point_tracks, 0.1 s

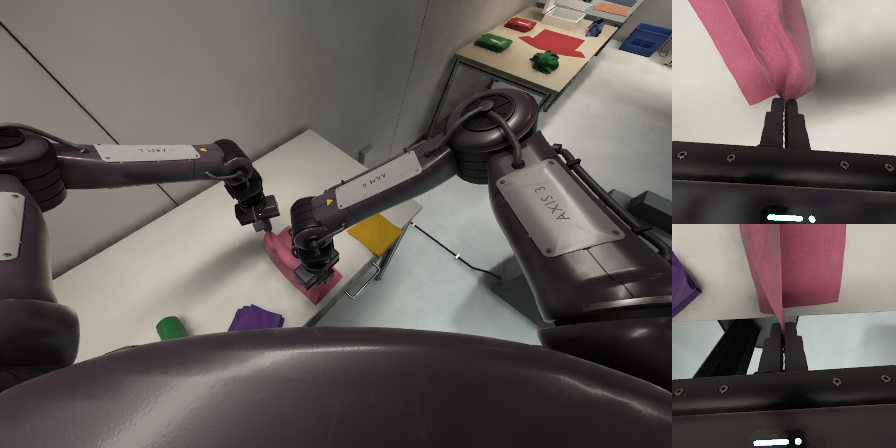R -47 154 648, -2 54 84, 70 -60 40, 2. L -218 9 737, 3 50 86, -95 27 -13, 2. Base. Head 0 58. Camera 1643, 0 -53 -85
0: (315.7, 260.7, 0.547)
1: (315.2, 280.8, 0.644)
2: (320.9, 275.3, 0.652)
10: (254.0, 204.3, 0.633)
11: (263.0, 226.8, 0.735)
12: (269.9, 224.9, 0.738)
base: (0.000, 0.000, 0.000)
head: (0.000, 1.013)

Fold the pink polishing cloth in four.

0: (322.7, 257.2, 0.567)
1: (318.0, 279.8, 0.658)
2: (323.8, 274.6, 0.669)
10: (260.7, 203.8, 0.651)
11: (266.7, 226.9, 0.751)
12: (273.9, 225.2, 0.755)
head: (0.000, 1.012)
